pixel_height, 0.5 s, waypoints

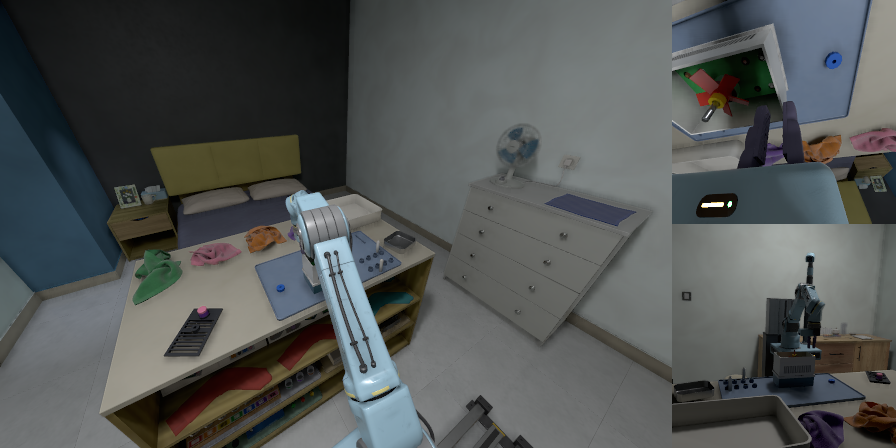R -123 530 709, 0 100 0, -87 0 -49, 16. Base. Camera 728, 0 50 86, 100 0 0

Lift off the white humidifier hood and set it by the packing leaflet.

R306260144500500500500 B500500500
